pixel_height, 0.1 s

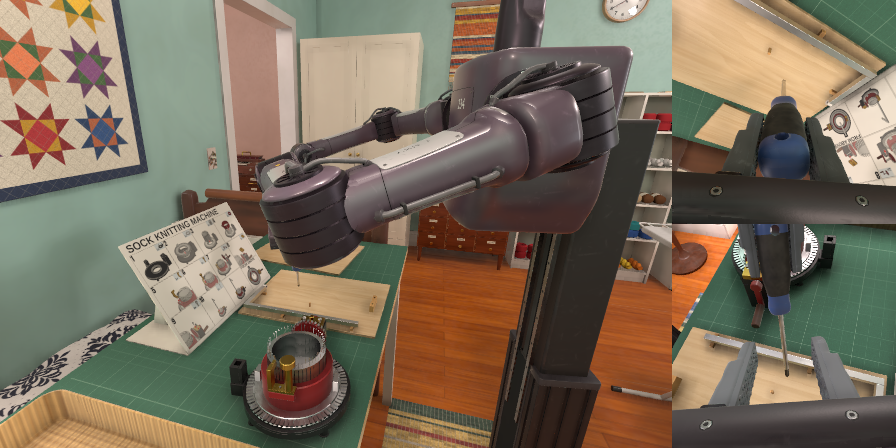R -109 336 892, 4 64 -76, -100 0 -6, 44. L -99 345 781, -4 83 55, -99 5 -15, 33. Base. Camera 560, 0 32 95, 100 0 0

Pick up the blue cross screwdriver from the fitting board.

R296236224 L297251240481481489467 B500500500
